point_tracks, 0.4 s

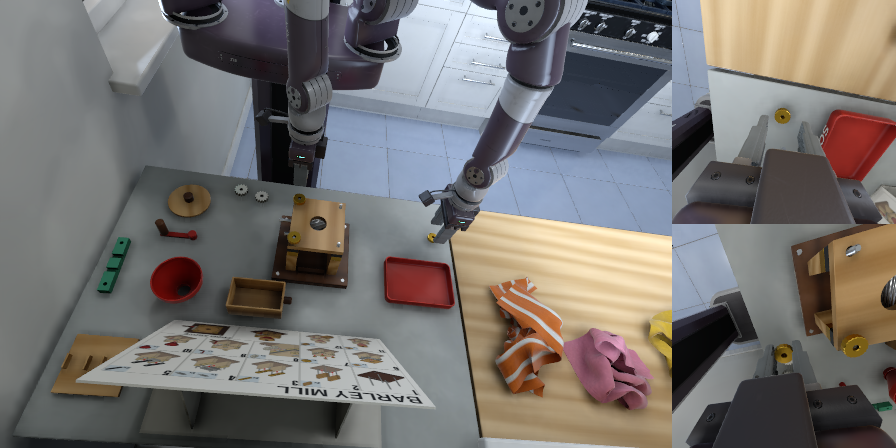R -79 -112 777, -15 54 83, -10 83 -56, 25. L 256 15 842, -15 55 82, -5 83 -56, 44. Base. Camera 716, 15 -55 -83
0: (304.2, 134.4, 0.678)
1: (302.0, 166.9, 0.789)
2: (298.9, 181.3, 0.765)
10: (460.2, 199.9, 0.743)
11: (439.7, 240.0, 0.824)
12: (436.6, 218.4, 0.860)
base: (0.000, 0.000, 0.000)

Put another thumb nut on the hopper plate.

0: (327.6, 140.6, 0.635)
1: (319.8, 178.2, 0.739)
2: (321.2, 185.3, 0.729)
